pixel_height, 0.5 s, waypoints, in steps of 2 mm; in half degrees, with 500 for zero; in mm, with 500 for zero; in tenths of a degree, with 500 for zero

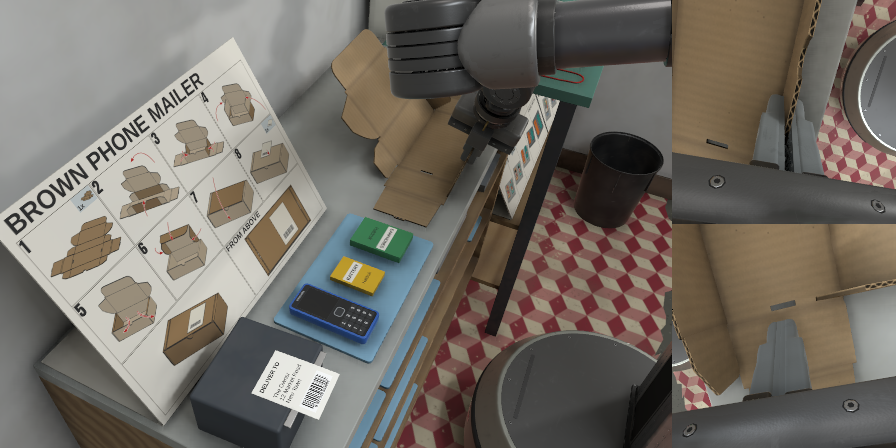R 269 639 1003, -24 93 -26, -88 -10 46, 0. L 247 646 839, -8 94 33, 88 22 -43, 3. Base. Camera 1524, 2 70 72, 100 -2 0

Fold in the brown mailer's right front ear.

R509094441489498494500 L469156437499500499497 B500500500
